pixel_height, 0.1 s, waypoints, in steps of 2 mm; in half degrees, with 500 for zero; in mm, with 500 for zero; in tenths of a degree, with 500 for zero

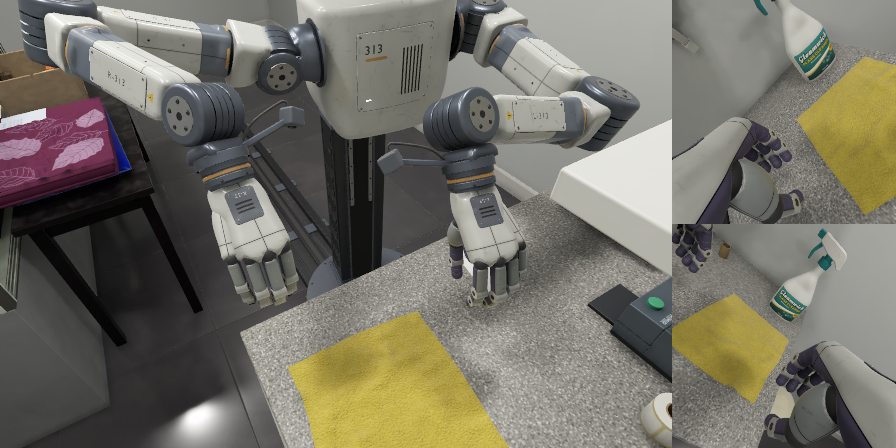R -102 409 348, 0 100 0, 48 0 -88, 35, tips 15 22 124, 21 71 126, 4 72 125, -12 72 122, -27 74 109. L 158 451 357, 0 100 -1, -27 1 96, 35, tips 15 -22 124, 21 -71 126, 4 -72 125, -12 -72 122, -27 -74 109. Base. Camera 1443, -4 68 74, 100 5 0

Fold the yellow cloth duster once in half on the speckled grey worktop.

R280295509499501500497t500499500i500496500m500498500r500498500l500498500 L456285490501493500497t500501500i500504500m500502500r500502500l500502500 B499500500
